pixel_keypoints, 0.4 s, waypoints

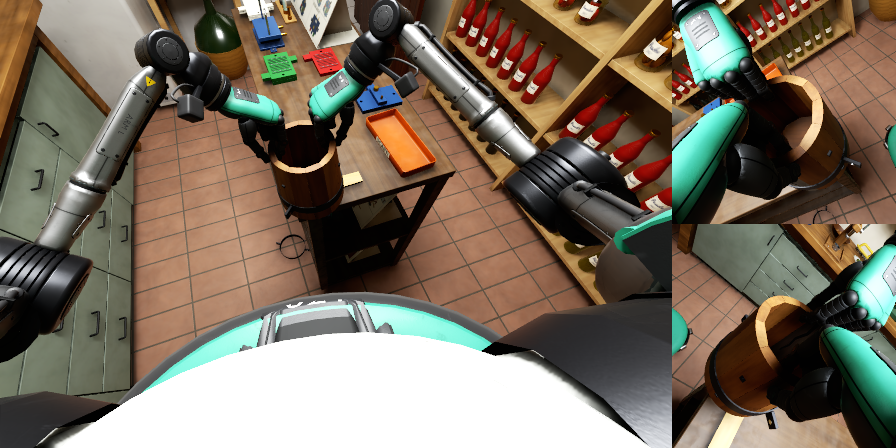R -8 -173 558, 0 42 91, -94 32 -15, 0, tips 19 37 124, 19 59 125, 7 45 63, -11 43 56, -22 42 51. L -128 -138 533, 2 57 82, -93 31 -19, 1, tips 18 -36 124, 18 -58 126, 7 -45 62, -10 -43 56, -22 -42 51. Base. Head -8 62. Camera 1461, 0 -46 -89

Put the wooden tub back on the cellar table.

R493299495499372496490376496t501519493i501480491m500500500r500500500l501500500 L418308495431396497438393495t499481492i501519492m500500500r500500500l501501500 B558415603
